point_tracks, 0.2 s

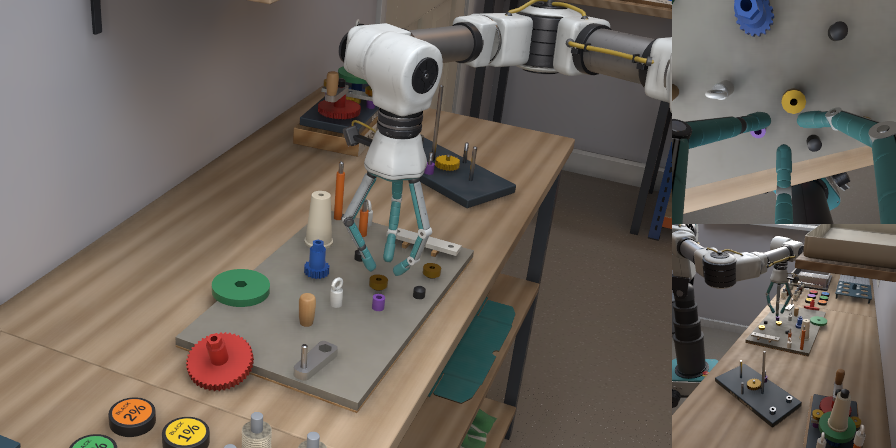R 72 54 1328, -6 88 48, 95 -10 30, 29, tips 0 -21 199, 18 11 200, -18 11 199. Base. Camera 746, 6 -88 -47
0: (392.4, 185.6, 1.270)
1: (368.8, 262.6, 1.320)
2: (401.0, 258.8, 1.335)
3: (0.000, -0.021, 0.199)
4: (0.018, 0.011, 0.200)
5: (-0.018, 0.011, 0.199)
base: (0.000, 0.000, 0.000)

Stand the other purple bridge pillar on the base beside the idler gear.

0: (387.6, 197.2, 1.242)
1: (363.8, 275.3, 1.292)
2: (396.8, 271.6, 1.306)
3: (0.000, -0.022, 0.200)
